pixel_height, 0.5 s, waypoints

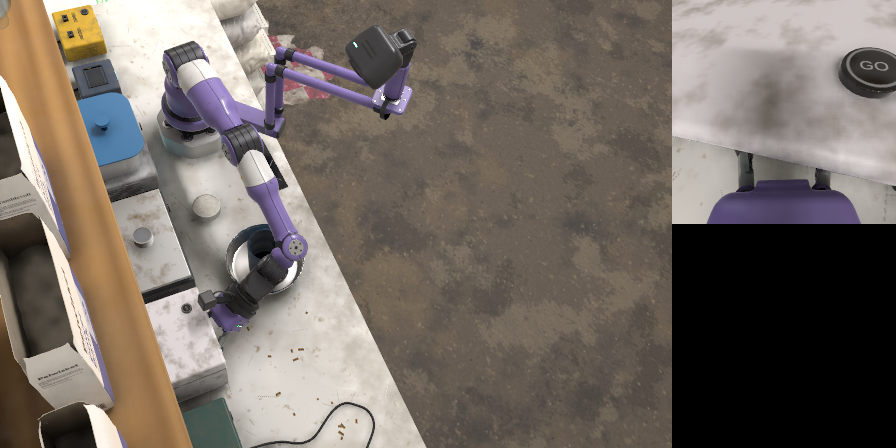R -140 1202 418, -66 53 -53, -61 5 79, 47. Camera 1225, 9 86 50, 100 -10 0

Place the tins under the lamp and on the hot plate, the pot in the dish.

R199342028500500500505
